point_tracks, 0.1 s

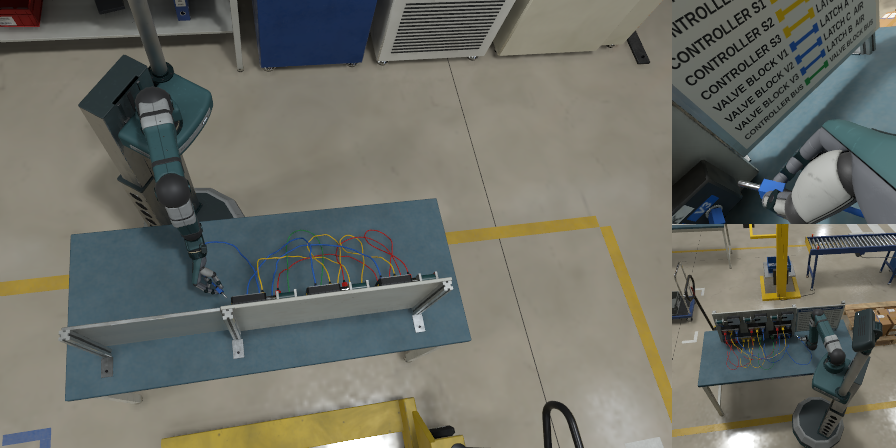R -429 235 1814, 72 60 34, -65 76 2, 1, tips 17 36 124, 16 58 125, 7 45 63. Base. Camera 2802, 11 -37 -92
0: (189.7, 268.9, 1.773)
1: (218.7, 285.7, 1.814)
2: (215.0, 290.0, 1.814)
3: (0.017, 0.036, 0.124)
4: (0.016, 0.058, 0.125)
5: (0.007, 0.045, 0.063)
base: (0.000, 0.000, 0.000)

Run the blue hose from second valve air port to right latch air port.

0: (192.9, 260.6, 1.765)
1: (222.3, 278.0, 1.794)
2: (218.9, 281.9, 1.799)
3: (0.020, 0.067, 0.108)
4: (0.023, 0.025, 0.106)
base: (0.000, 0.000, 0.001)
